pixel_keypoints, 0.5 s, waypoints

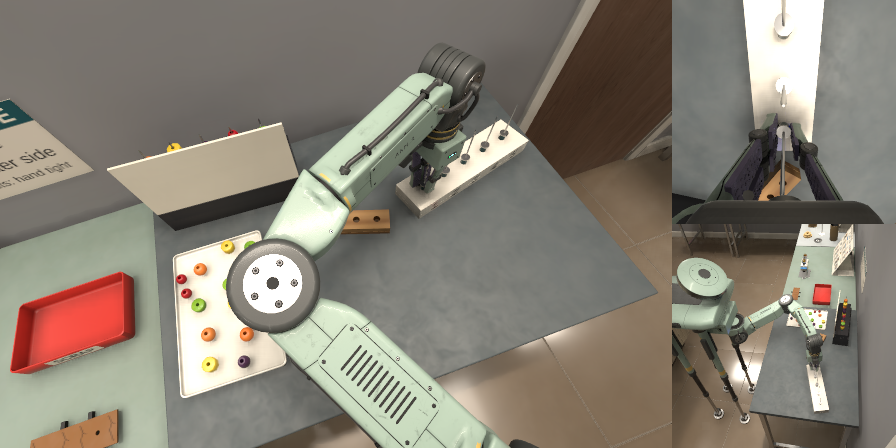R 180 -87 675, 10 47 88, 54 72 -44, 16. Base. Camera 1486, -10 -47 -88

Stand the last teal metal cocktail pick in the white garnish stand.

R597373500579422506596448494 B500500500
